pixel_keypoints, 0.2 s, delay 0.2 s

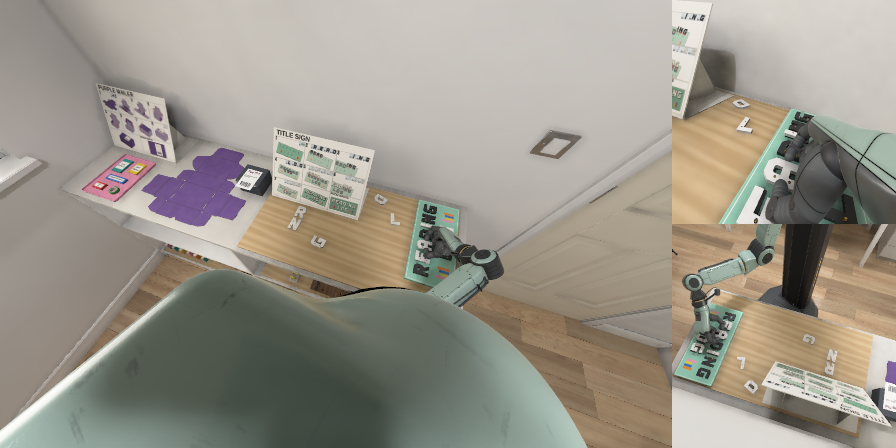R 354 86 893, -43 35 83, 29 -82 49, 19, tips 23 30 129, 23 83 131, 8 54 76, -13 51 67. Base. Head 41 58. Camera 843, 0 -52 -85

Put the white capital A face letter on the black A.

R613516497587538494588522500t500499500i500501500m500500500r500500500 B500500500
